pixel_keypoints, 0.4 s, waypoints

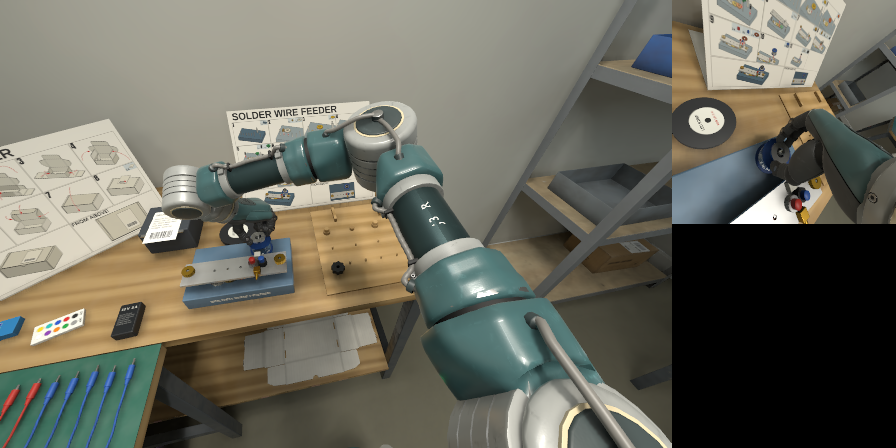R -190 26 631, 0 72 70, 64 -54 55, 29, tips 16 24 125, 24 67 126, 6 68 125, -10 43 56, -22 41 51. Base. Head -31 44. Camera 553, 0 -72 -70

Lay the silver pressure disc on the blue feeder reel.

R409457503416521509427510496t502516496i499491498m500493498r500500500l500500500 B500500500 E500500
